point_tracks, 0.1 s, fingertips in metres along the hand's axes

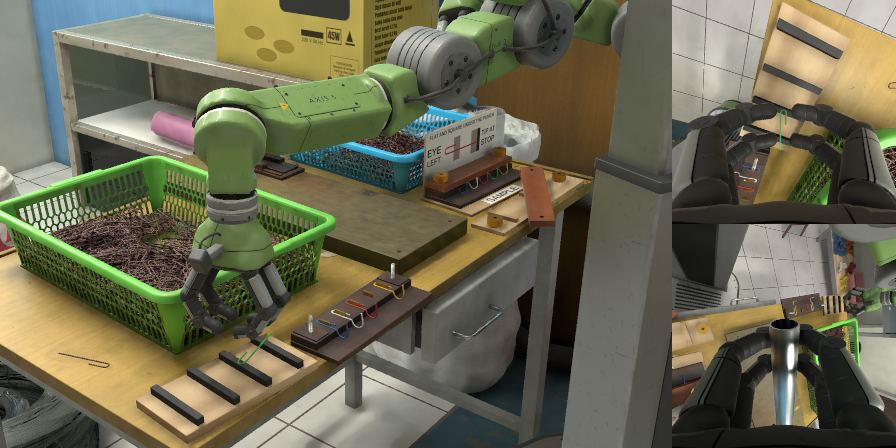R 193 -230 1349, -16 96 -25, -66 -29 -70, 0, tips 18 -6 146, 18 3 144, -18 4 145, -18 -4 145. L -124 131 1051, -2 94 34, -93 -15 35, 14, tips 18 14 131, 18 -15 131, -18 -15 131, -18 15 130. Base. Camera 621, -1 -91 -41
0: (466.7, 8.5, 1.379)
1: (461.1, 79.3, 1.356)
2: (454.0, 74.1, 1.342)
3 thumb: (0.018, -0.006, 0.146)
4 index: (0.018, 0.003, 0.144)
5 middle: (-0.018, 0.004, 0.145)
6 ring: (-0.018, -0.004, 0.145)
10: (232.1, 238.2, 1.010)
11: (221.9, 327.1, 1.057)
12: (246.2, 332.3, 1.045)
13 thumb: (0.018, 0.014, 0.131)
14 index: (0.018, -0.015, 0.131)
15 middle: (-0.018, -0.015, 0.131)
16 ring: (-0.018, 0.015, 0.130)
base: (0.000, 0.000, 0.000)

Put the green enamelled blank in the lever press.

0: (466.1, 7.3, 1.377)
1: (460.7, 78.2, 1.354)
2: (453.5, 73.0, 1.340)
3 thumb: (0.019, 0.027, 0.122)
4 index: (0.018, -0.037, 0.111)
5 middle: (-0.018, -0.038, 0.111)
6 ring: (-0.018, 0.037, 0.111)
10: (233.1, 262.0, 1.022)
11: (225.9, 346.7, 1.074)
12: (249.1, 351.7, 1.063)
16 ring: (-0.018, 0.014, 0.131)
